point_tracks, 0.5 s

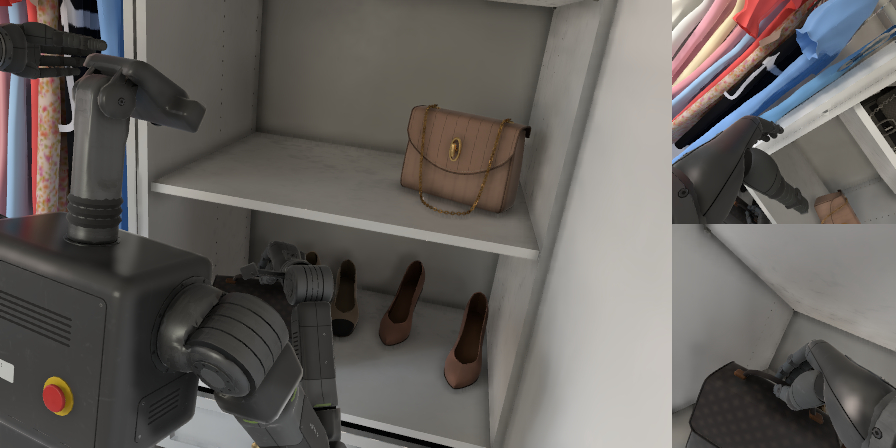R -149 106 1189, -44 48 76, -3 -85 52, 0, tips 15 39 124, 22 54 125, 4 48 125, -13 48 122, -27 49 109. L -372 -273 872, 86 -6 51, 50 27 -82, 96, tips 15 12 123, 21 -106 124, 4 -106 125, -13 -107 122, -28 -104 102. Camera 754, 10 -93 -35
0: (284.8, 248.5, 1.098)
1: (263.0, 278.5, 1.184)
2: (263.3, 269.9, 1.194)
3: (0.015, 0.039, 0.124)
4: (0.022, 0.054, 0.125)
5: (0.004, 0.048, 0.125)
6: (-0.013, 0.048, 0.122)
7: (-0.027, 0.049, 0.109)
10: (0.0, 35.7, 0.811)
11: (97.2, 44.2, 0.825)
12: (85.5, 43.5, 0.920)
13: (0.015, 0.012, 0.123)
14: (0.021, -0.106, 0.124)
15: (0.004, -0.106, 0.125)
16: (-0.013, -0.107, 0.122)
17: (-0.028, -0.104, 0.102)

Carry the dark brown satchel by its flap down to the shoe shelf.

0: (280.1, 256.6, 1.116)
1: (260.3, 285.0, 1.205)
2: (261.1, 276.5, 1.215)
3: (0.016, 0.056, 0.117)
4: (0.020, 0.043, 0.120)
5: (0.004, 0.047, 0.124)
7: (-0.026, 0.047, 0.108)
10: (-0.4, 35.5, 0.811)
11: (97.0, 44.1, 0.824)
12: (85.2, 43.2, 0.919)
